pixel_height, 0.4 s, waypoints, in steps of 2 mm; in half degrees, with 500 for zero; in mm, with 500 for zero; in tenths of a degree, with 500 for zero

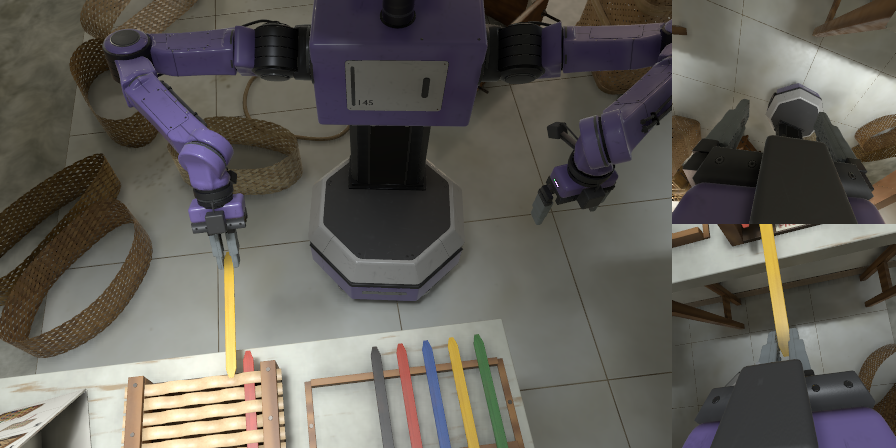R -251 981 463, 6 82 -57, -99 0 -11, 17. L 372 936 531, 0 100 0, -97 0 -24, 94. Base. Camera 1835, -4 88 48, 100 5 0

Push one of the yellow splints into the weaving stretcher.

R228330427500500500483 L564208450 B500500500
